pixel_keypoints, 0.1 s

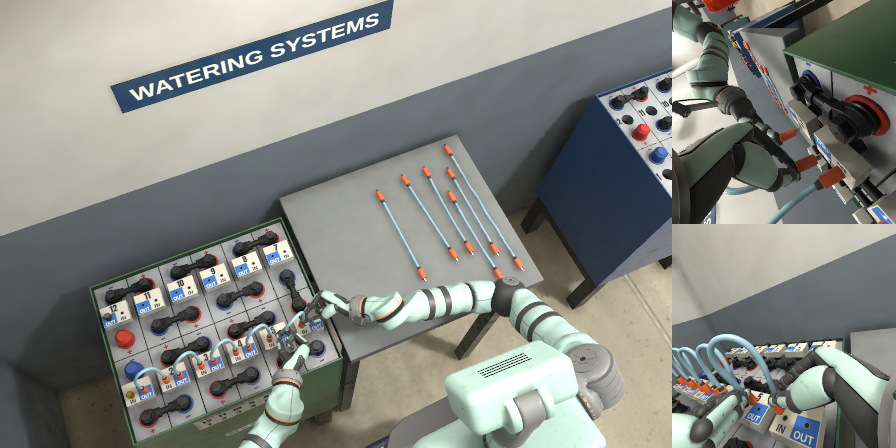R -71 218 1510, -79 59 19, -50 -78 37, 0, tips 12 31 106, 14 46 106, 5 38 52. L -121 251 1493, -53 -57 63, -83 49 -26, 0, tips 13 -31 105, 14 -47 106, 5 -38 52. Base. Camera 2394, 2 -44 -90

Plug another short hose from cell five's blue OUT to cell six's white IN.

R509595500t503528488i505473487m500500500 L473718500t502476489i503523489m500500500 B500500500
